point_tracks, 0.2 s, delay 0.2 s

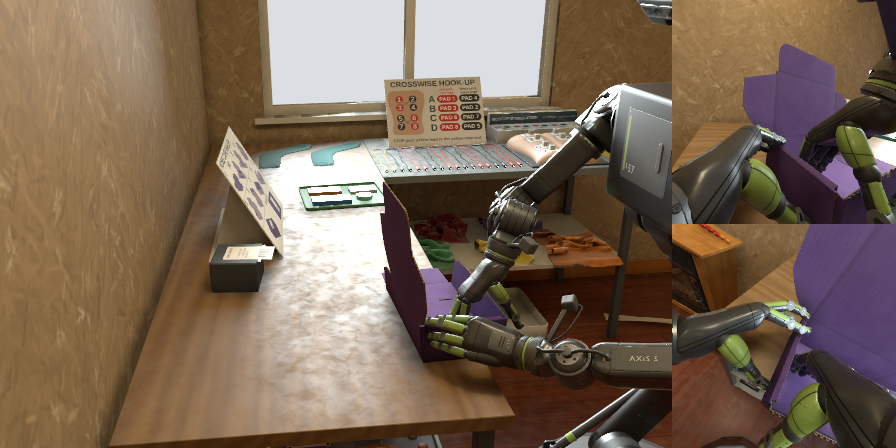R 294 208 1256, 27 95 17, -96 28 -2, 96, tips 15 -12 123, 20 98 126, 4 106 125, -13 107 122, -28 104 102. L 240 207 1220, -28 20 94, 89 43 17, 96, tips 15 13 122, 24 -102 126, 6 -126 121, -13 -107 122, -28 -104 102. Base. Camera 1447, -2 -93 -36
0: (473.6, 272.7, 1.235)
1: (517.0, 322.6, 1.257)
2: (459.3, 339.5, 1.254)
3: (0.015, -0.012, 0.123)
4: (0.020, 0.098, 0.126)
5: (0.004, 0.106, 0.125)
6: (-0.013, 0.107, 0.122)
7: (-0.028, 0.104, 0.102)
10: (496.3, 330.9, 1.108)
11: (489.9, 346.1, 1.230)
12: (436.8, 321.4, 1.210)
13: (0.015, 0.013, 0.122)
14: (0.024, -0.102, 0.126)
15: (0.006, -0.126, 0.121)
16: (-0.013, -0.107, 0.122)
17: (-0.028, -0.104, 0.102)
base: (0.000, 0.000, 0.000)

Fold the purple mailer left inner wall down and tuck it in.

0: (468.6, 272.9, 1.233)
1: (512.2, 322.8, 1.255)
2: (454.5, 339.9, 1.252)
4: (0.021, 0.097, 0.127)
5: (0.003, 0.107, 0.126)
6: (-0.013, 0.106, 0.121)
7: (-0.028, 0.105, 0.103)
10: (495.4, 334.8, 1.112)
11: (491.0, 349.7, 1.234)
12: (436.9, 326.9, 1.216)
13: (0.016, 0.012, 0.123)
14: (0.021, -0.097, 0.127)
15: (-0.002, -0.113, 0.127)
16: (-0.013, -0.106, 0.122)
17: (-0.028, -0.104, 0.103)
